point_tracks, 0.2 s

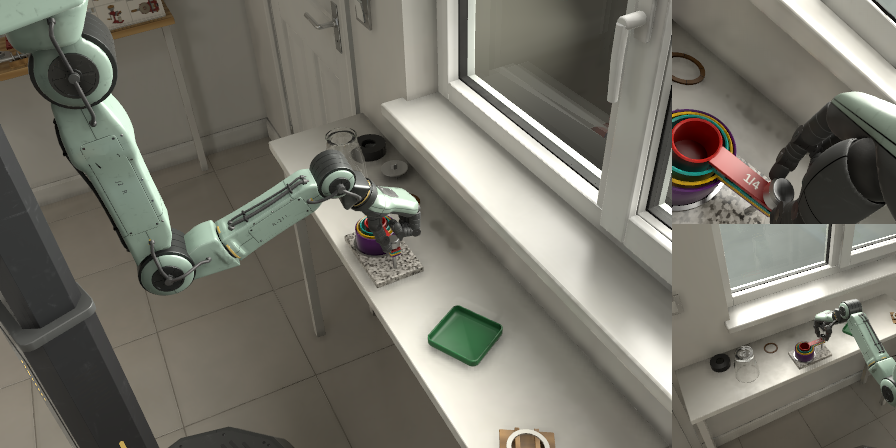R 119 31 1476, 11 77 63, 89 -36 28, 7, tips 10 37 149, 27 74 150, 8 53 89, -13 49 80. Base. Camera 1064, -11 -77 -63
0: (388.7, 192.3, 1.400)
1: (386.4, 240.5, 1.472)
2: (397.8, 235.6, 1.479)
3: (0.010, 0.037, 0.149)
4: (0.027, 0.074, 0.150)
5: (0.008, 0.053, 0.089)
6: (-0.013, 0.049, 0.080)
base: (0.000, 0.000, 0.000)

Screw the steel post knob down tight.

0: (388.7, 192.0, 1.399)
1: (387.9, 239.6, 1.473)
2: (396.2, 236.1, 1.478)
3: (0.021, 0.042, 0.148)
4: (0.021, 0.070, 0.149)
6: (-0.013, 0.049, 0.079)
